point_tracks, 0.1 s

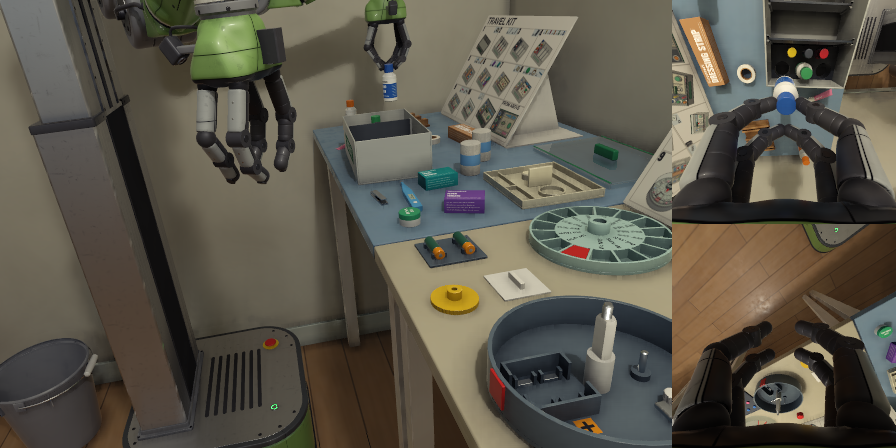R -87 -65 529, 11 90 42, 40 -42 81, 24, tips 18 -20 147, 18 20 147, -18 20 147, -18 -19 146. L 123 -382 1159, 10 90 42, -99 13 -4, 17, tips 19 18 146, 18 -14 146, -18 -4 147, -18 6 146. Base. Camera 1147, -11 -90 -41
0: (233.4, 46.6, 0.479)
1: (243.8, 169.9, 0.511)
2: (265.8, 156.7, 0.547)
3: (0.018, -0.020, 0.147)
4: (0.018, 0.020, 0.147)
5: (-0.018, 0.020, 0.147)
6: (-0.018, -0.019, 0.146)
10: (384.1, 7.5, 1.109)
11: (379.2, 63.3, 1.159)
12: (394.4, 61.5, 1.160)
13: (0.019, 0.018, 0.146)
14: (0.018, -0.014, 0.146)
15: (-0.018, -0.004, 0.147)
16: (-0.018, 0.006, 0.146)
base: (0.000, 0.000, 0.000)

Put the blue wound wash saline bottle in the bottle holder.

0: (233.3, 46.5, 0.479)
1: (243.7, 169.9, 0.511)
2: (265.7, 156.6, 0.547)
3: (0.018, -0.021, 0.146)
6: (-0.018, -0.020, 0.146)
10: (387.8, 20.3, 1.108)
11: (386.0, 75.2, 1.157)
12: (395.3, 74.1, 1.158)
13: (0.019, 0.010, 0.142)
14: (0.018, 0.000, 0.139)
15: (-0.018, 0.013, 0.137)
16: (-0.018, -0.011, 0.138)
